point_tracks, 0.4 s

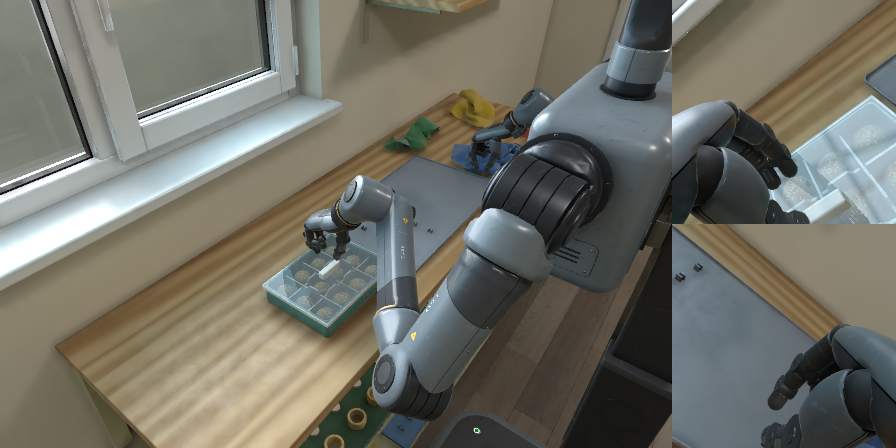R 410 -166 1352, 2 81 59, -78 -36 52, 4, tips 17 32 124, 25 61 125, 6 44 75, -13 40 67. L -17 56 1071, 0 79 62, 78 39 -49, 29, tips 16 -24 123, 26 -69 125, 6 -70 125, -13 -40 64. Base. Camera 801, -1 -81 -59
0: (488.8, 123.9, 1.281)
1: (485.6, 165.0, 1.345)
2: (477.7, 162.5, 1.358)
3: (0.017, 0.032, 0.124)
4: (0.025, 0.061, 0.125)
5: (0.006, 0.044, 0.075)
6: (-0.013, 0.040, 0.067)
10: (327.1, 204.6, 0.997)
11: (336.2, 253.1, 1.059)
12: (318.9, 243.9, 1.083)
13: (0.016, -0.024, 0.123)
14: (0.026, -0.069, 0.125)
15: (0.006, -0.070, 0.125)
16: (-0.013, -0.040, 0.064)
base: (0.000, 0.000, 0.000)

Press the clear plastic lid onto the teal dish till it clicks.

6: (-0.013, 0.040, 0.066)
10: (311.4, 190.0, 0.935)
11: (322.1, 242.6, 0.997)
12: (304.1, 233.1, 1.021)
13: (0.016, -0.024, 0.124)
14: (0.026, -0.070, 0.125)
16: (-0.013, -0.040, 0.066)
base: (0.000, 0.000, -0.001)
